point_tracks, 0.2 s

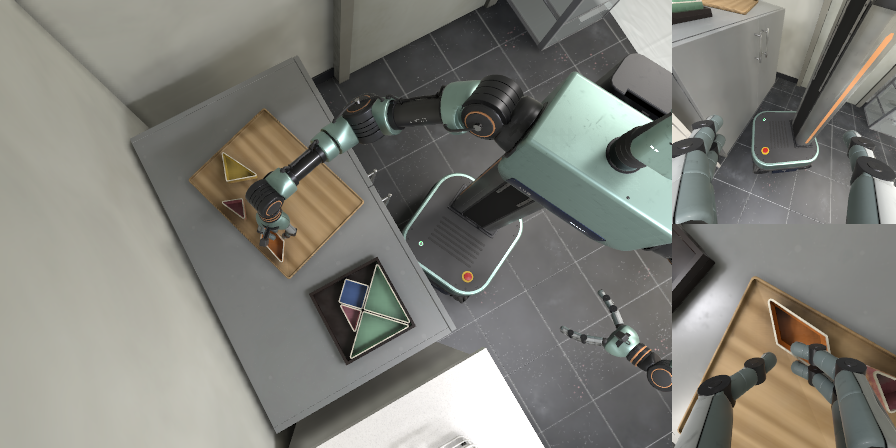R -164 28 1327, 3 38 92, -98 -18 11, 15, tips 0 -17 145, 12 15 146, -12 15 146. L 709 254 1320, -54 -55 63, 70 -71 -1, 126, tips 0 75 145, 12 -74 147, -12 -74 147. Base. Camera 1393, 0 -17 -99
0: (271.3, 216.3, 1.216)
1: (283.8, 234.0, 1.325)
2: (272.1, 231.8, 1.329)
3: (0.000, -0.017, 0.145)
4: (0.012, 0.015, 0.146)
5: (-0.012, 0.015, 0.146)
10: (622.7, 342.2, 1.244)
11: (601.6, 294.0, 1.319)
12: (565.1, 330.2, 1.321)
13: (0.000, 0.075, 0.145)
14: (0.012, -0.074, 0.147)
15: (-0.012, -0.074, 0.147)
base: (0.000, 0.000, 0.000)

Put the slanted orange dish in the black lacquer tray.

0: (271.5, 216.8, 1.216)
1: (283.9, 234.4, 1.325)
2: (272.3, 232.2, 1.328)
10: (622.7, 342.7, 1.245)
11: (601.7, 294.4, 1.319)
12: (565.2, 330.6, 1.322)
base: (-0.024, -0.051, 0.054)
